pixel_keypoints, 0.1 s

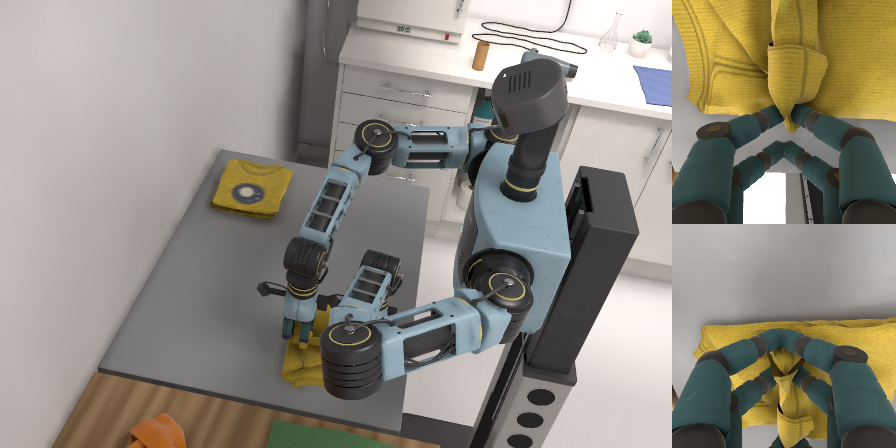R -79 231 1443, -9 76 65, 18 -62 76, 0, tips 19 -7 128, 19 2 127, -19 10 130, -19 -8 129. L 61 255 1435, -10 76 64, 18 -62 77, 1, tips 19 11 129, 19 -6 128, -19 -5 128, -19 4 128. Base. Camera 1152, 10 -76 -64

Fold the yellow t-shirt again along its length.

R465605500461669500463659500t500522486i500469474m500460469r500537471 L535623500529678498527685502t500473483i500536471m500534472r500466472 B500500500
